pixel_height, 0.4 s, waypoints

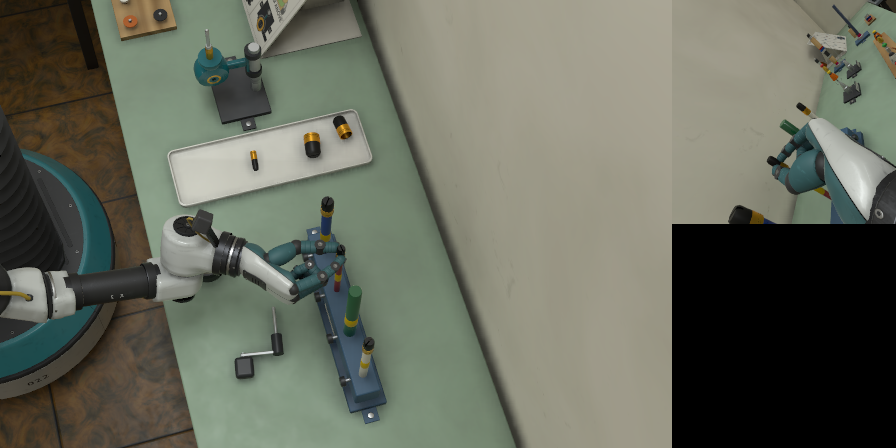R 56 1508 650, 92 -1 38, 38 2 -92, 0, tips 17 35 124, 16 55 125, 7 45 62, -10 43 56, -22 42 51. Base. Camera 1708, 3 91 42, 100 -4 0

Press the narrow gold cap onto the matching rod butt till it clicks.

R336254203500500500506t500495500i500505500m500501501r500500500l500500500 B500501500
